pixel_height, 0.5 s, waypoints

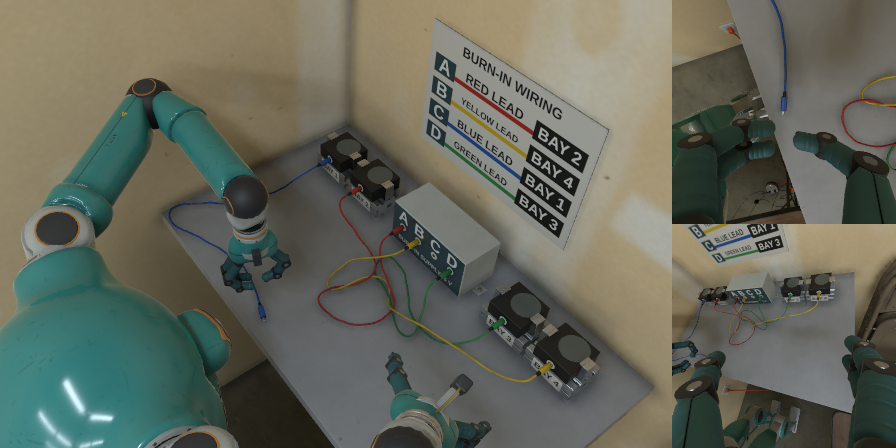R 136 846 453, 29 68 68, 75 28 -60, 126, tips 0 -75 146, 12 74 147, -12 74 147. L -150 1035 795, 0 100 2, 96 0 29, 17, tips 0 18 129, 12 -16 131, -12 -16 130. Base. Camera 1148, 0 74 67, 100 0 0

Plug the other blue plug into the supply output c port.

R436396301500500500500t500500500i500500500m500500500 L258287091500501500506t500504500i500496500m500496501 B500500500
